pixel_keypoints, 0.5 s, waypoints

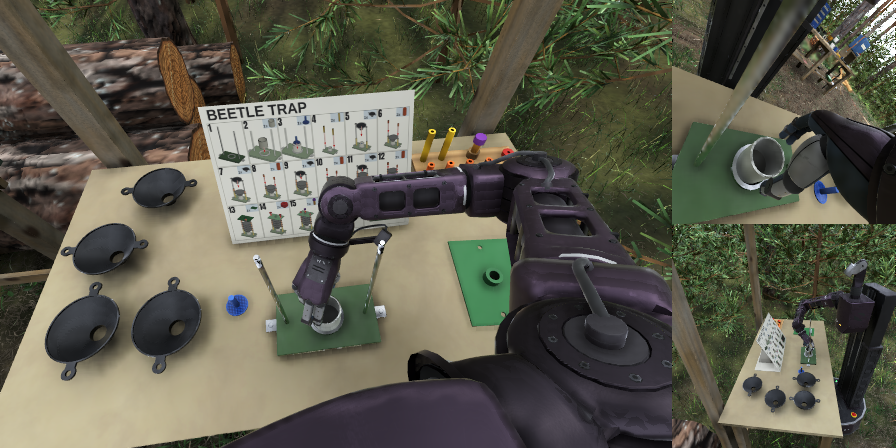R -22 140 555, -1 56 83, -41 76 -51, 59, tips 12 3 105, 20 75 106, 5 74 106, -8 34 55, -18 33 50. Base. Camera 631, 0 -55 -84

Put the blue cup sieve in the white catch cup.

R452494531468538507445566535t500512500i500487500m500487500r500500499l501500500 B500500500
